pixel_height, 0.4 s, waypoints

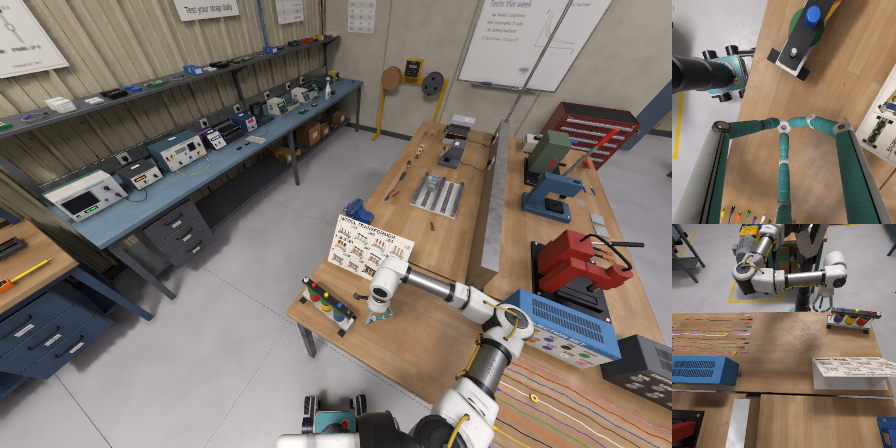R 153 954 356, 0 100 0, 64 0 77, 17, tips 0 -14 199, 13 7 198, -13 8 199. Base. Camera 1136, 0 73 68, 100 1 0

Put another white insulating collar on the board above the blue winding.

R353308201500500500485t500505499i494497498m507495498 B500500500
